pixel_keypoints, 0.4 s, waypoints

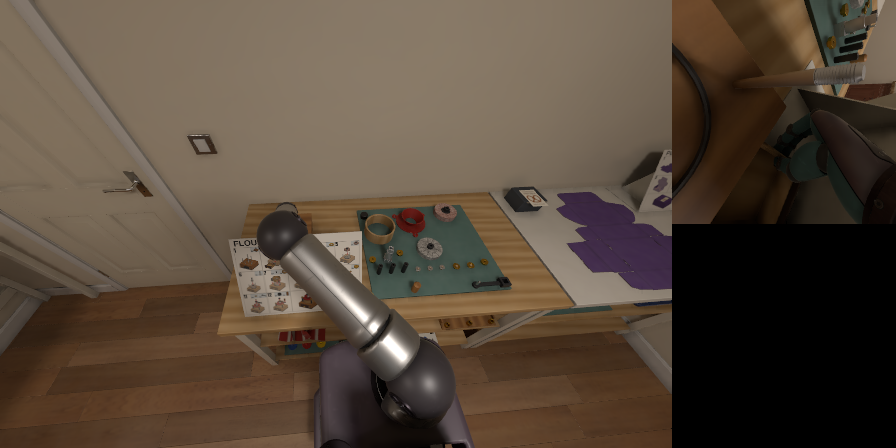R -132 168 889, -31 89 33, 94 25 22, 1, tips 14 37 124, 23 53 125, 7 54 125, -10 43 55, -22 42 51. Base. Camera 827, 0 -65 -76

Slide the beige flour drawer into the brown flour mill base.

R474519509464558510468558507t503515495i498491496m499496498r500499500l501500500 B500500500
